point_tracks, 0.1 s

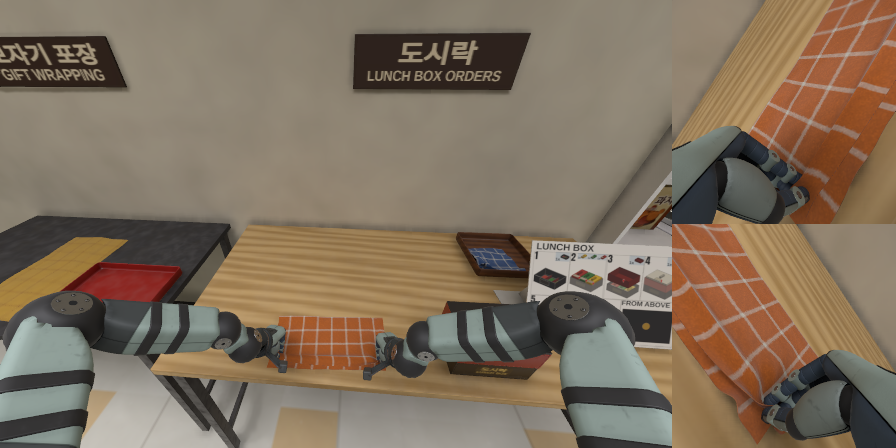R 127 375 672, -1 85 53, -10 -53 84, 0, tips 13 33 105, 19 43 105, 3 42 105, -11 44 103. L -163 365 689, -1 86 52, -25 50 -83, 0, tips 14 -28 104, 17 -41 105, 4 -41 104, -11 -45 103. Base. Camera 697, 0 -83 -55
0: (385.8, 331.2, 0.608)
1: (381.5, 361.0, 0.664)
2: (379.6, 353.8, 0.680)
3: (0.013, 0.033, 0.105)
4: (0.019, 0.043, 0.105)
5: (0.003, 0.042, 0.105)
6: (-0.011, 0.044, 0.103)
10: (273.1, 323.5, 0.627)
11: (276.5, 353.7, 0.681)
12: (279.6, 347.1, 0.697)
13: (0.014, -0.028, 0.104)
14: (0.017, -0.041, 0.105)
15: (0.004, -0.041, 0.104)
16: (-0.011, -0.045, 0.103)
base: (0.000, 0.000, 0.000)

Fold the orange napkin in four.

0: (385.7, 333.7, 0.609)
1: (383.6, 370.8, 0.647)
2: (378.0, 349.5, 0.697)
3: (0.013, 0.012, 0.104)
4: (0.018, 0.066, 0.105)
5: (0.004, 0.065, 0.105)
6: (-0.011, 0.064, 0.104)
10: (272.2, 325.1, 0.626)
11: (272.5, 361.9, 0.664)
12: (281.6, 342.7, 0.712)
13: (0.012, -0.012, 0.104)
14: (0.018, -0.065, 0.106)
15: (0.004, -0.065, 0.105)
16: (-0.011, -0.066, 0.103)
